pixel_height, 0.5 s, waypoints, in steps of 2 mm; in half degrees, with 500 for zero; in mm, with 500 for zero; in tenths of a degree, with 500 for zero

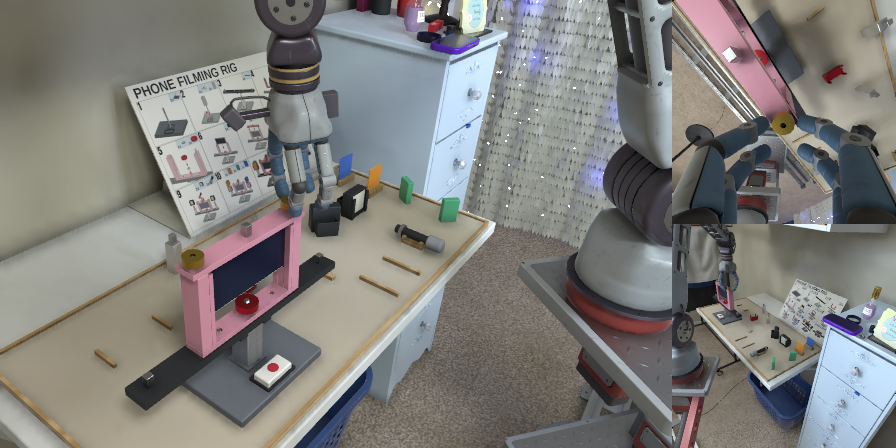R -19 356 648, 9 99 4, -39 0 92, 31, tips 18 -24 147, 18 23 147, -18 23 147, -18 -23 146. Base. Camera 1429, 4 52 85, 100 -7 0

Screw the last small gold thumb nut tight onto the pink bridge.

R290189537500368500499t500500500i500500500m500499500r500500500 B500500500
